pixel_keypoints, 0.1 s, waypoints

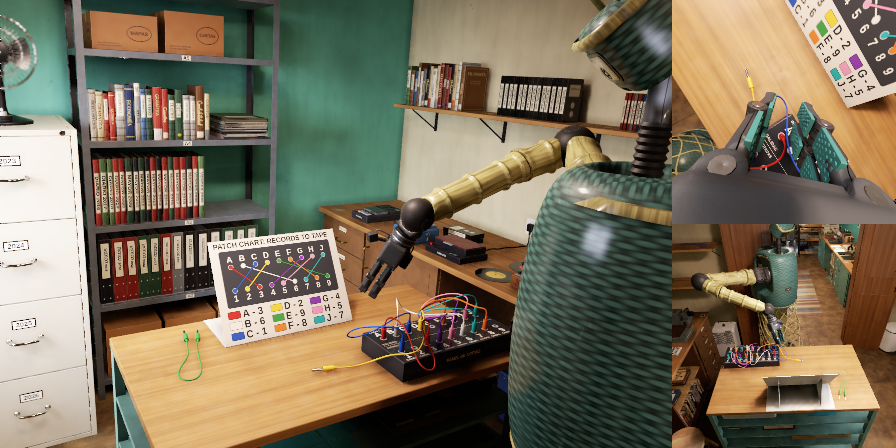R 95 164 1476, -48 81 35, 27 -24 93, 31. Camera 1575, 5 -96 -26

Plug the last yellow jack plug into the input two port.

R553545495522601484522590486
